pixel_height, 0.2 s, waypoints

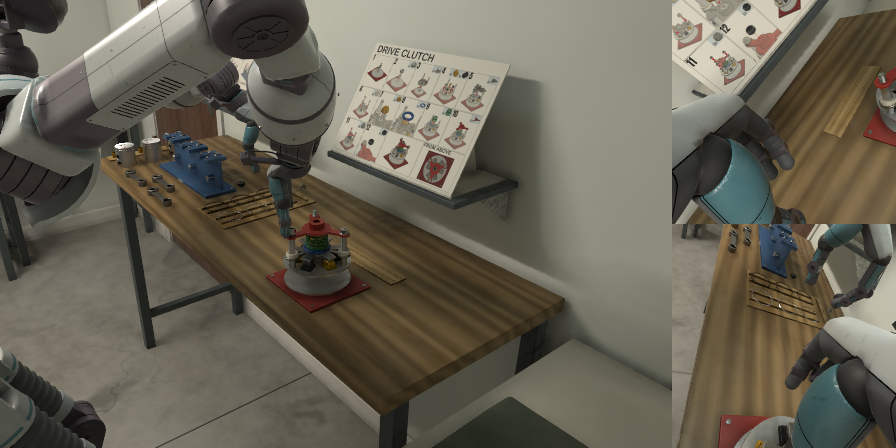R -119 536 1170, 1 100 -1, -20 1 98, 55, tips 24 4 153, 21 104 154, 9 54 93. L -174 495 1410, 0 100 1, -100 0 -9, 44, tips 22 -26 153, 33 -90 155, 9 -90 155. Base. Camera 702, 0 42 91, 100 0 0

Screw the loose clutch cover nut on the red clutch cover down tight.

R285216166500500500488t498513500i500500500m500500499 L268165206500500500501t500500500i500501500m500500500 B500500500
